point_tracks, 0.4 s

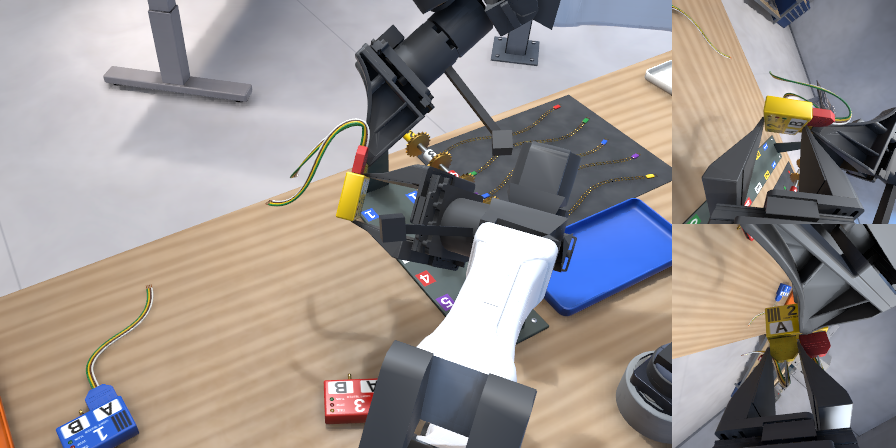R 42 -77 806, -74 67 6, -3 6 -100, 34. L 35 -26 774, -69 -22 69, 26 -96 -4, 49. Camera 757, -1 -72 -70
0: (451.8, 82.6, 0.798)
1: (371.7, 155.5, 0.833)
2: (372.8, 153.8, 0.779)
10: (455.5, 223.6, 0.691)
11: (375.4, 168.8, 0.773)
12: (358.6, 229.9, 0.776)

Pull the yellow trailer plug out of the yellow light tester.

0: (449.7, 77.3, 0.799)
1: (368.2, 148.6, 0.826)
2: (369.7, 146.8, 0.782)
10: (452.7, 235.5, 0.691)
11: (368.8, 191.7, 0.776)
12: (355.0, 244.0, 0.772)
